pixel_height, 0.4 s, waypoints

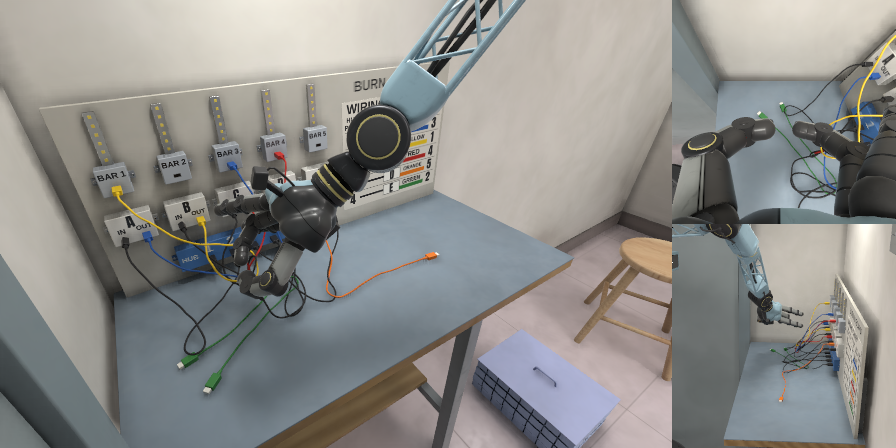R -154 319 400, -75 64 -17, -34 -15 93, 20, tips 0 -23 158, 30 125 157, 0 21 160, -30 124 158. Camera 505, -2 51 86, 100 3 0

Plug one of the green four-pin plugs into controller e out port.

R218313127500462501500t500500500i500500500m500500500r500500500
